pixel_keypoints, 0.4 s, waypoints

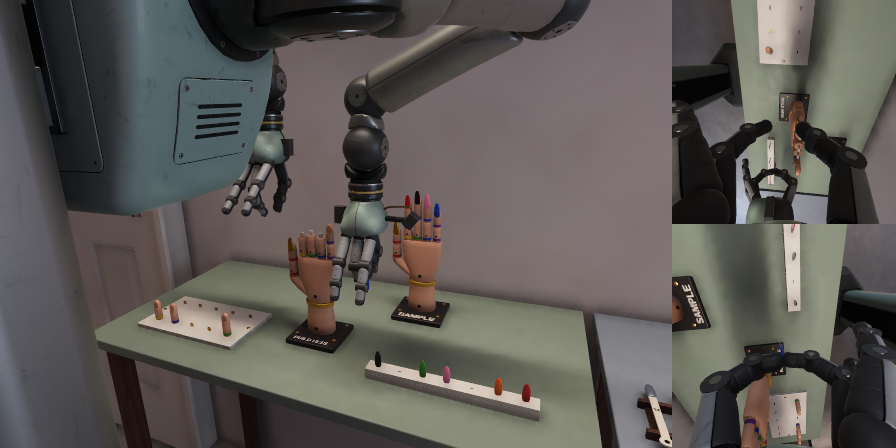R 53 100 758, 1 98 21, -43 19 -88, 0, tips 0 -9 129, 23 83 143, 0 6 130, -23 80 144. L -129 -35 840, 0 97 22, 47 -20 86, 27, tips 0 23 144, 23 -100 131, 0 -21 146, -23 -102 130. Base. Camera 473, -5 -96 -27

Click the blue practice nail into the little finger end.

R503415539506511537502514538t500513490i500497502m500478483r500498501 L397420538407504537390512532t500500500i500498499m500499500r500499499 B500500500
